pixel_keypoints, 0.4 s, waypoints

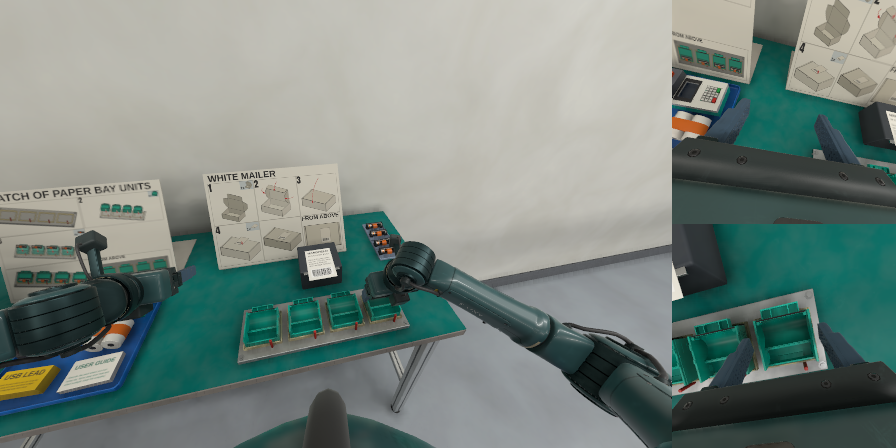R 118 177 567, -8 52 85, 98 -12 17, 83. L -347 104 456, -18 -1 98, 98 -12 18, 83. Base. Camera 546, 0 -81 -59

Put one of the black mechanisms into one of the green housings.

R564560443527593452567581455 L286602500357568500302581501 B500500500
